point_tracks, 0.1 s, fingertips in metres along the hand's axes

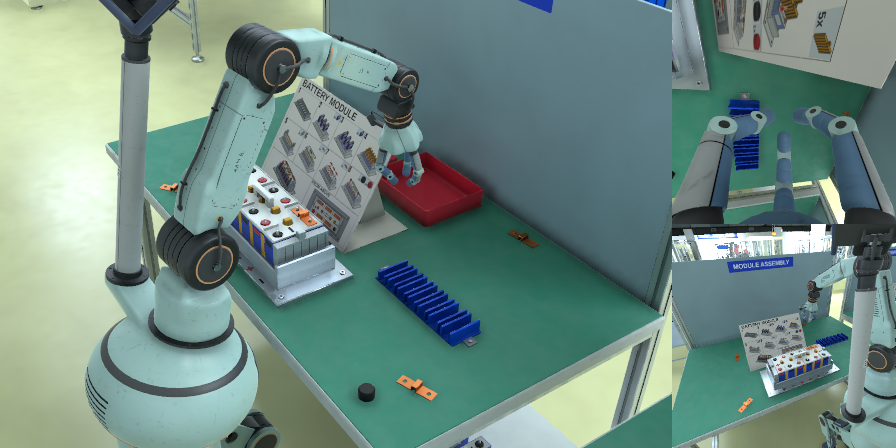R 151 -106 1846, 12 74 66, 98 -21 5, 25, tips 0 -21 147, 18 10 147, -18 10 146. Base. Camera 1153, 0 -83 -56
0: (398.7, 131.7, 1.767)
1: (392.8, 177.6, 1.845)
2: (412.5, 173.5, 1.847)
3 thumb: (0.000, -0.021, 0.147)
4 index: (0.018, 0.010, 0.147)
5 middle: (-0.018, 0.010, 0.146)
base: (0.000, 0.000, 0.000)

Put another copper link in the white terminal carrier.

0: (418.0, 133.8, 1.776)
1: (412.9, 178.3, 1.858)
2: (433.0, 174.4, 1.856)
5 middle: (-0.018, 0.010, 0.147)
